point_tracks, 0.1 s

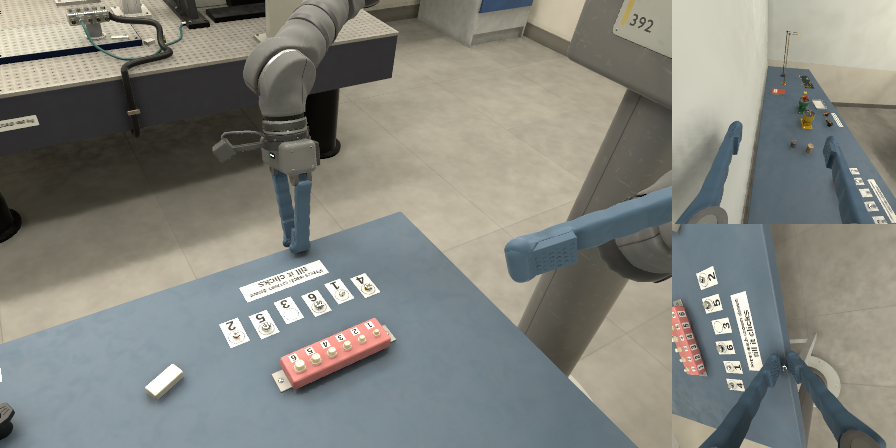R -62 26 809, 6 93 36, -48 -29 83, 10. L 143 62 271, -86 51 -4, -38 -58 72, 124. Camera 558, 6 -76 -65
0: (288.0, 164.6, 0.766)
1: (299.6, 242.4, 0.797)
2: (291.5, 236.4, 0.821)
10: (799.0, 224.9, 0.276)
11: (521.5, 254.5, 0.323)
12: (738.3, 468.7, 0.219)

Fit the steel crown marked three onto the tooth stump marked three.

0: (290.4, 164.3, 0.751)
1: (301.5, 243.1, 0.785)
2: (293.4, 237.0, 0.808)
10: (799.3, 224.9, 0.276)
11: (521.8, 254.5, 0.323)
12: (738.7, 468.8, 0.219)
